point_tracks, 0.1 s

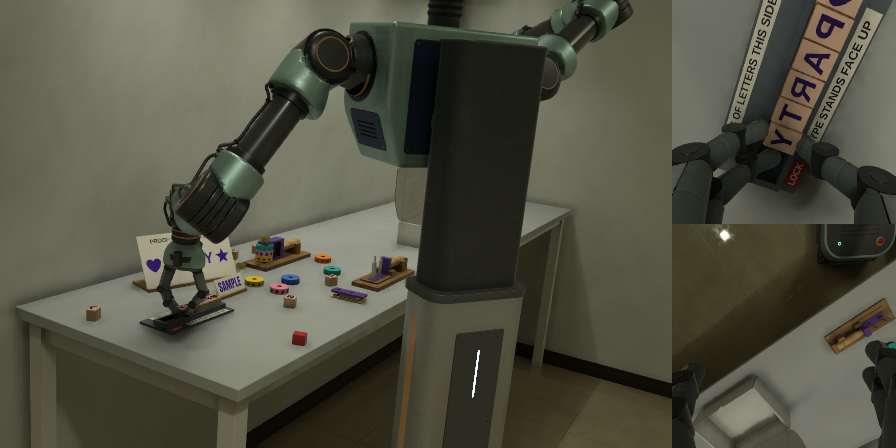R 420 -222 1970, -8 97 22, -90 3 -44, 126, tips 0 -75 146, 12 74 147, -12 74 147. L -331 177 1567, -11 96 25, 97 16 -20, 15, tips 0 18 145, 12 -19 147, -12 -10 144. Base. Camera 1346, 8 -97 -22
0: (496.6, 95.7, 1.943)
1: (512.2, 141.3, 2.002)
2: (468.7, 140.1, 1.938)
3: (0.000, -0.075, 0.146)
4: (0.012, 0.074, 0.147)
5: (-0.012, 0.074, 0.147)
10: (183.9, 252.4, 1.538)
11: (188.3, 307.3, 1.564)
12: (173.0, 304.2, 1.571)
13: (0.000, 0.018, 0.145)
14: (0.012, -0.019, 0.147)
15: (-0.012, -0.010, 0.144)
base: (0.000, 0.000, 0.000)

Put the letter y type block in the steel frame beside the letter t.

0: (496.7, 95.6, 1.943)
1: (512.3, 141.3, 2.002)
2: (468.8, 140.0, 1.937)
10: (183.7, 252.6, 1.538)
11: (184.9, 306.9, 1.565)
12: (176.0, 305.1, 1.570)
13: (0.000, 0.016, 0.145)
14: (0.012, -0.015, 0.146)
15: (-0.012, -0.010, 0.145)
